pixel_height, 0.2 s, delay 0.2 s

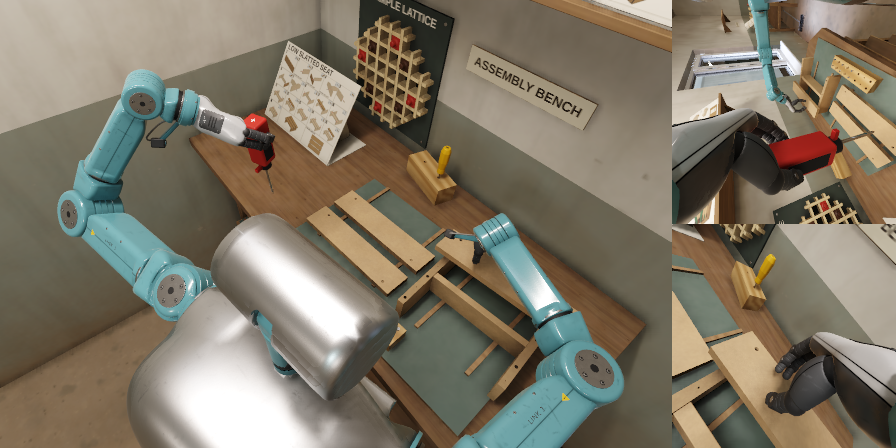R 359 802 577, 1 100 0, 53 0 85, 31, tips 15 24 124, 24 69 125, 7 70 125. L -168 508 669, 45 62 65, -82 0 57, 36, tips 16 -21 124, 23 -72 126, 7 -71 125. Base. Camera 959, 0 77 64, 100 0 0

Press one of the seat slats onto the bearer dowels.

R465244157501485500489t500502501i500499500m500499500 L256134452500500500485t504464487i498520494m499518493
